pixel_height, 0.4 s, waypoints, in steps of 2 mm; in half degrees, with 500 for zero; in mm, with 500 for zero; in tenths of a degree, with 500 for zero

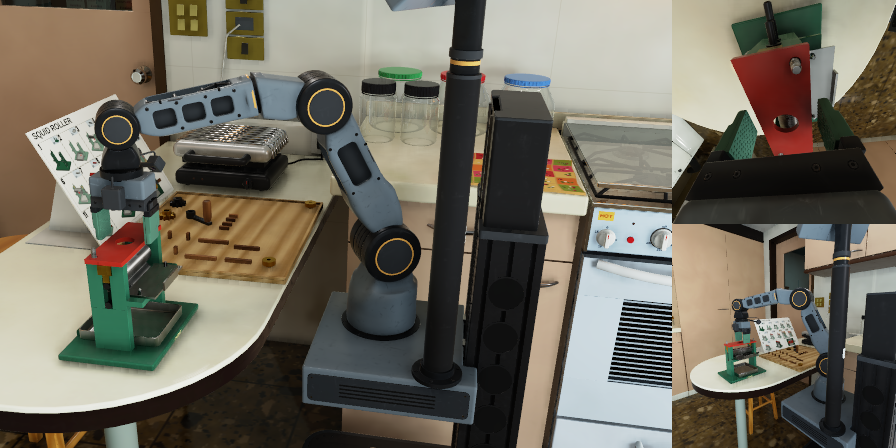R -347 480 1119, 0 100 0, 99 0 -16, 76. Base. Camera 1436, 1 38 93, 100 -2 0

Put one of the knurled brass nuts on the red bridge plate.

R145194506500499500468 B500500500
